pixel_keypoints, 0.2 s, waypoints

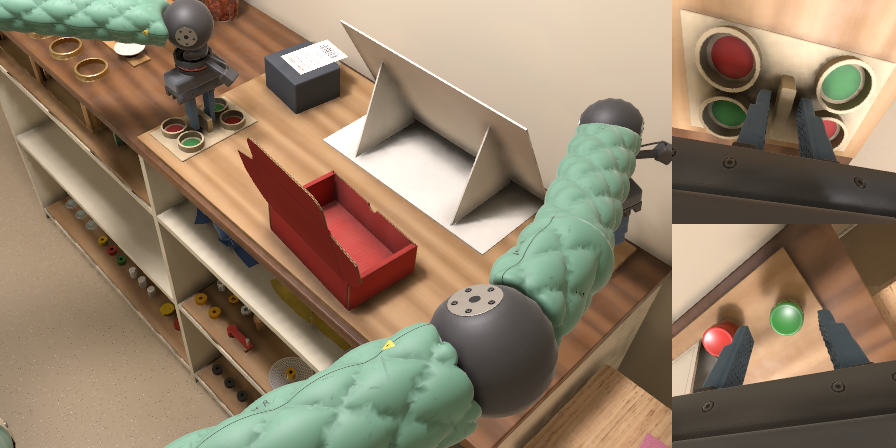R 430 -4 1180, 23 61 76, 33 68 -65, 64. L -261 -206 1439, -1 69 72, -73 48 -48, 26. Base. Camera 939, 1 -69 -72

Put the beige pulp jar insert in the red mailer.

R768421500 L359265500361346503372338497 B500500500
